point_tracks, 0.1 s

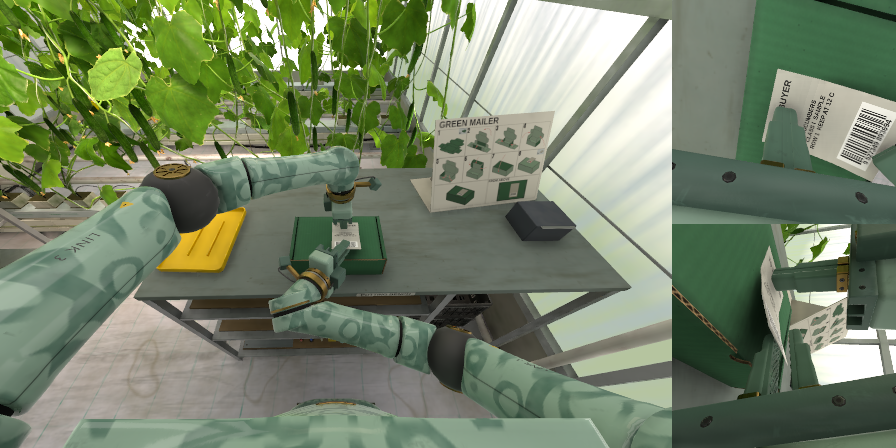R 21 61 570, 49 -48 72, 0 -83 -56, 12. L 22 0 641, 7 59 80, 0 80 -60, 0. Base. Head 0 49. Camera 574, 0 -66 -75
0: (317.4, 278.0, 0.483)
1: (343.2, 251.6, 0.579)
2: (343.5, 241.9, 0.561)
10: (340.5, 193.8, 0.545)
11: (342.8, 225.9, 0.635)
12: (342.6, 220.3, 0.647)
base: (0.000, 0.000, 0.000)
head: (-0.001, 0.849)

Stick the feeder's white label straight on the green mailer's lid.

0: (316.9, 284.6, 0.470)
1: (343.4, 256.5, 0.566)
2: (343.7, 246.7, 0.548)
10: (340.1, 195.1, 0.549)
11: (342.5, 226.9, 0.639)
12: (342.3, 221.3, 0.651)
